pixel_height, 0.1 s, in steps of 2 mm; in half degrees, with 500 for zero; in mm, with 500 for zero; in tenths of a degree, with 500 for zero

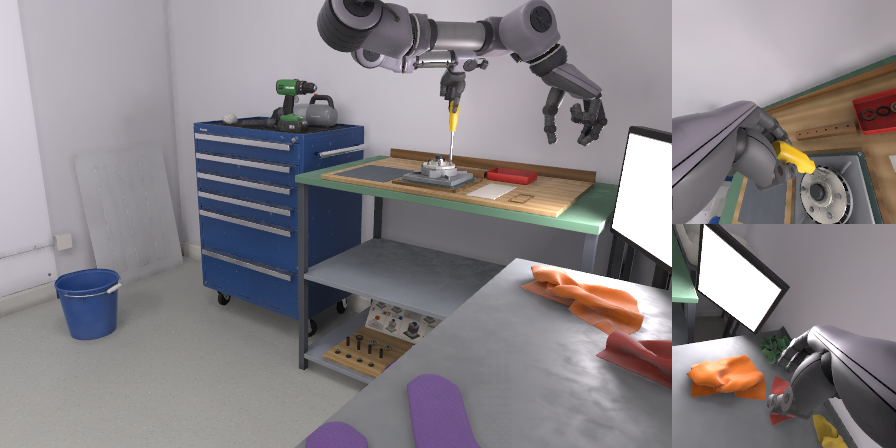R 441 124 1007, 0 100 0, 100 0 -3, 41, tips 15 19 124, 23 75 126, 5 75 125, -11 40 66, -27 38 59. L 404 136 1842, -6 100 -1, -12 -1 -99, 20, tips 15 -28 124, 22 -64 125, 5 -62 125, -12 -43 56, -28 -40 50. Base. Camera 1243, 0 29 96, 100 -1 0

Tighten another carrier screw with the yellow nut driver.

R568136560500500500501t500500500i500500500m500501500r500500500l500500500 L453109552500561499486t505463484i498522491m500514494r500500500l500500500 B500500500
